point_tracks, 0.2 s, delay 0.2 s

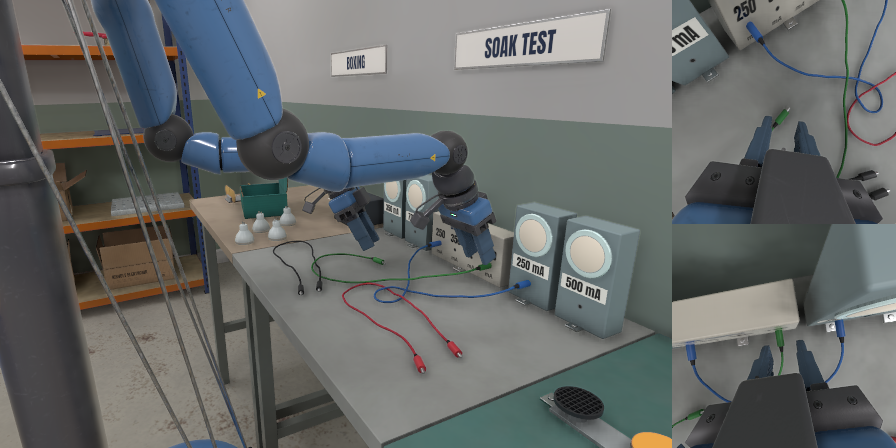R 278 55 883, 40 80 45, 45 25 -86, 35. L 75 38 1027, 49 87 9, -34 28 -90, 34. Base. Camera 392, -2 -96 -29
0: (460.7, 200.8, 0.830)
1: (468.0, 247.2, 0.907)
2: (488.5, 255.8, 0.860)
10: (342.6, 193.2, 1.016)
11: (365.0, 243.6, 1.002)
12: (371.7, 236.0, 1.051)
base: (0.000, 0.000, 0.000)

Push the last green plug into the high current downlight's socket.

0: (469.5, 192.8, 0.734)
1: (475.9, 244.3, 0.813)
2: (500.9, 253.3, 0.768)
10: (347.1, 191.2, 1.034)
11: (363.6, 242.3, 1.010)
12: (375.8, 235.6, 1.053)
